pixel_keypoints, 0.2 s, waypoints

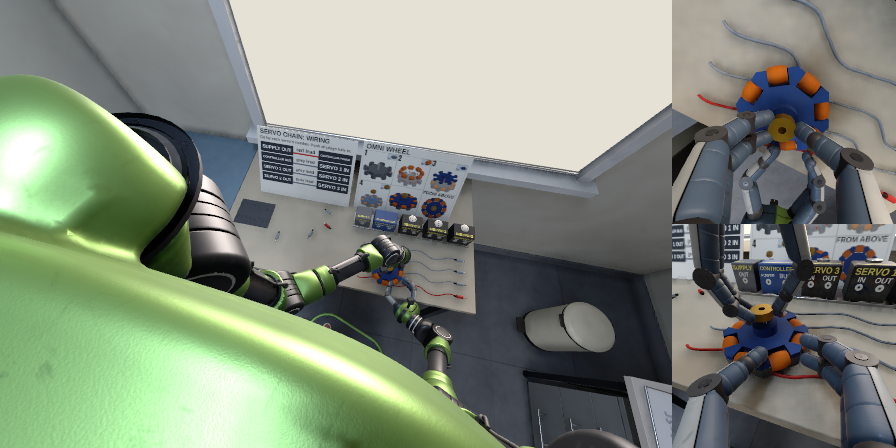R 240 229 980, -8 -70 71, 99 -12 -1, 34, tips 0 -26 146, 12 25 147, -12 25 146. L 209 166 983, -2 45 89, 96 -23 14, 20, tips 0 19 145, 12 -19 146, -12 -18 146. Base. Camera 1017, 0 -44 -90

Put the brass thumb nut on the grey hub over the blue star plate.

R569631501555588502566587502t500500499i500499499m500500500 L560547500556564497550561503t500488496i500512496m500510497 B500500500
